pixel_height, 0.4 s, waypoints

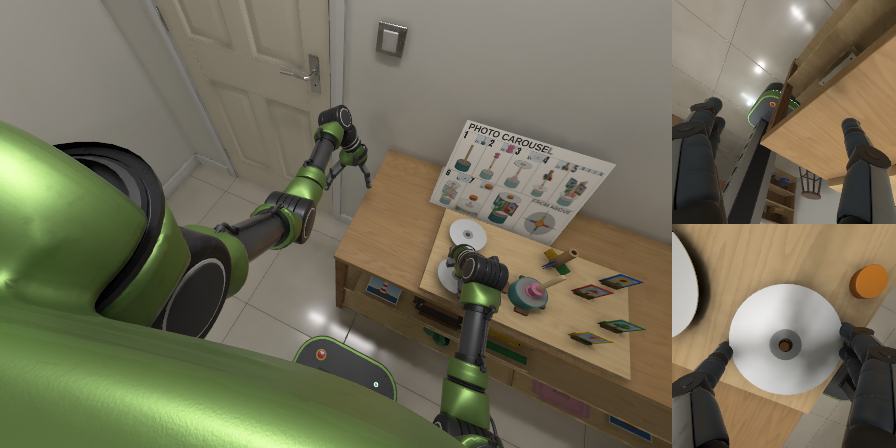R 371 826 282, 19 98 1, 7 0 -100, 112, tips 0 -64 145, 12 65 147, -12 63 147. L 41 772 586, -12 95 -28, 98 15 10, 126, tips 0 75 145, 12 -74 147, -12 -74 147. Base. Camera 870, 0 87 49, 100 0 0

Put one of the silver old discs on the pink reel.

R482263151500487500485t500508502i500492502m500495501 L347184098 B500500500
